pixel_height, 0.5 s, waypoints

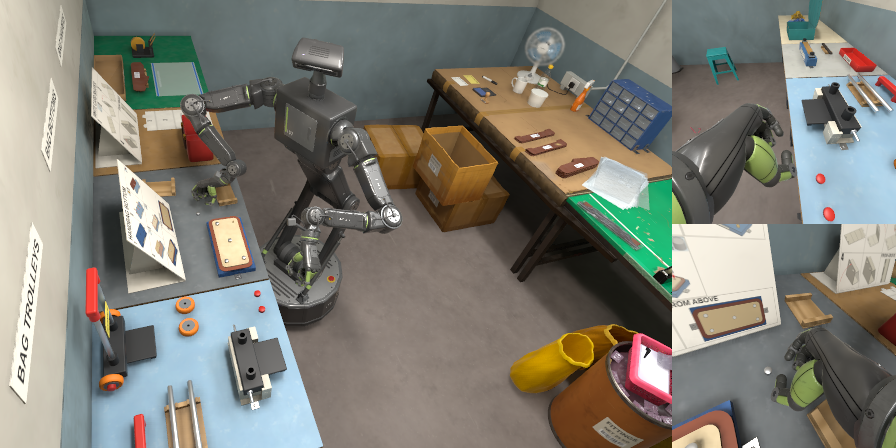R -376 1288 1347, -18 89 -42, -91 0 41, 14, tips 17 27 106, 17 67 108, 6 44 74, -10 40 66, -21 39 60. L 26 1158 891, -48 82 -32, -57 -1 82, 13, tips 18 -27 106, 17 -67 107, 6 -43 74, -10 -40 66, -21 -39 60. Base. Camera 1332, 10 70 71, 99 -15 0

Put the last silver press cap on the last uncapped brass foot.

R197214000500500500500t500500501i500500500m500500500r500500500l501500499 L292279173500500500501t500500500i500500500m500500500r500500500l500500500 B500500500
